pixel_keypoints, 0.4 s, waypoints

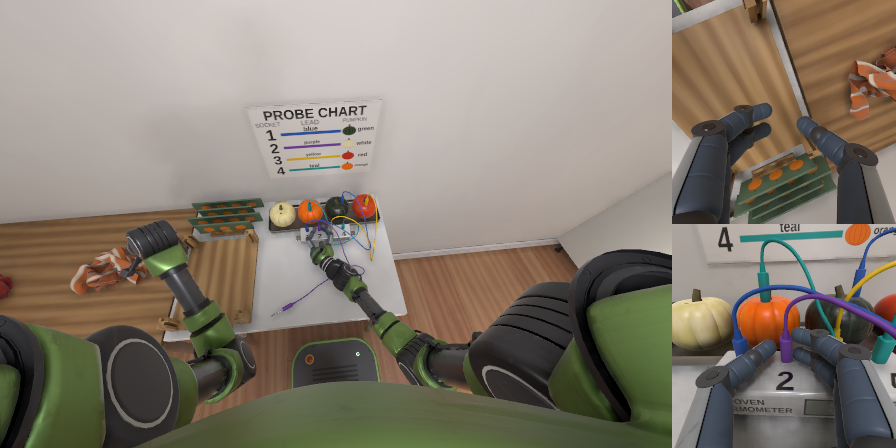R -70 23 919, -16 -81 57, 99 -17 3, 16, tips 0 -17 145, 12 16 146, -12 16 147. L -527 128 697, -20 54 81, -92 -40 4, 26, tips 0 22 145, 12 -21 147, -12 -21 147. Base. Camera 1701, 0 -54 -84

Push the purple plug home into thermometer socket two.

R487565443477524445489521450t500496500i500505501m500504500 L313533500t500500501i500500500m500500500 B500500500
